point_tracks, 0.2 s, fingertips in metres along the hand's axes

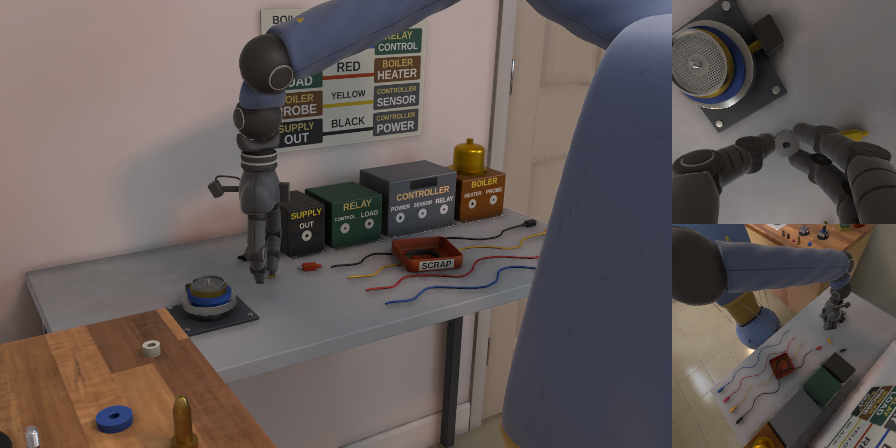R -129 75 1233, -1 94 33, 6 -33 94, 14, tips 0 -19 176, 15 18 178, -15 16 177. Camera 1295, 0 -94 -33
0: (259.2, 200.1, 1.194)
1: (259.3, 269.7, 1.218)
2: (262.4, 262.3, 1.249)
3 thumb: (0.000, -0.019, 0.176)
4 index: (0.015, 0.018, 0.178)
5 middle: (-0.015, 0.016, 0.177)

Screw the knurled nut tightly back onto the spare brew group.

0: (248.7, 178.1, 1.167)
1: (249.9, 248.4, 1.197)
2: (251.5, 244.1, 1.216)
3 thumb: (0.000, -0.001, 0.168)
4 index: (0.015, 0.003, 0.172)
5 middle: (-0.015, 0.002, 0.172)
